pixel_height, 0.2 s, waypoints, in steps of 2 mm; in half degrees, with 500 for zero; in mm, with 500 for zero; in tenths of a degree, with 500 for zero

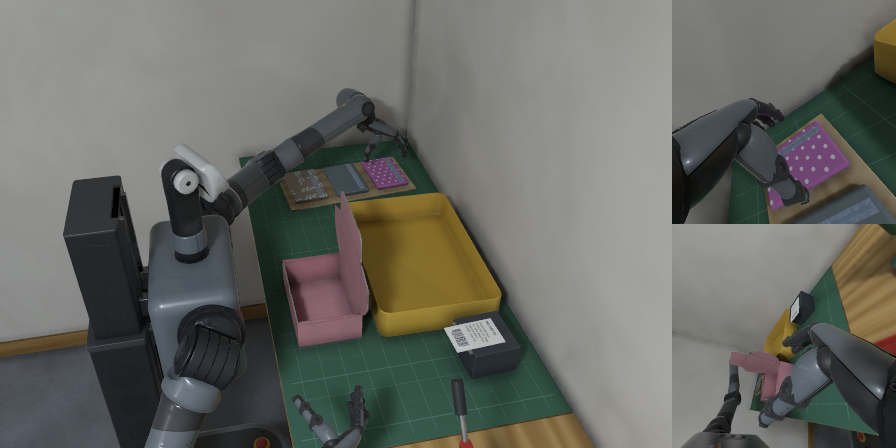R -18 977 787, -31 -16 94, 90 29 34, 96, tips 17 -13 122, 29 106 123, 6 107 125, -18 107 121. L 148 1063 1796, 2 100 0, -96 2 -28, 96, tips 17 14 120, 29 -107 122, 6 -111 122, -19 -113 118. Base. Camera 1912, 0 59 80, 100 0 0

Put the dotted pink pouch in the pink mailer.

R328398468t500500500i500500500m500500500r500500500 L386156420500499500500t500504498i501495498m500498499r500499499 B500500500
